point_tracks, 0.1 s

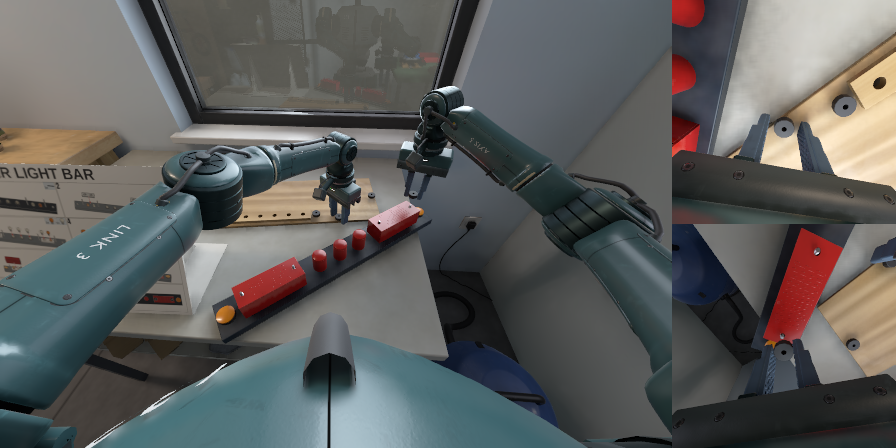R 202 -82 581, 0 69 72, -92 -28 26, 23. L 9 -24 653, 0 70 72, -67 -53 51, 36. Base. Head -1 46. Camera 474, 0 -70 -72
0: (426.5, 148.4, 0.495)
1: (421.2, 193.5, 0.576)
2: (404.6, 189.6, 0.587)
10: (338.8, 180.4, 0.566)
11: (331.9, 209.9, 0.667)
12: (344.8, 219.7, 0.638)
base: (0.000, 0.000, 0.000)
head: (-0.020, 0.800)

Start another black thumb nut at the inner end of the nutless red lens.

0: (426.5, 148.4, 0.495)
1: (420.0, 193.2, 0.577)
2: (405.7, 189.9, 0.586)
10: (338.8, 180.3, 0.566)
11: (333.9, 211.3, 0.662)
12: (342.7, 217.9, 0.643)
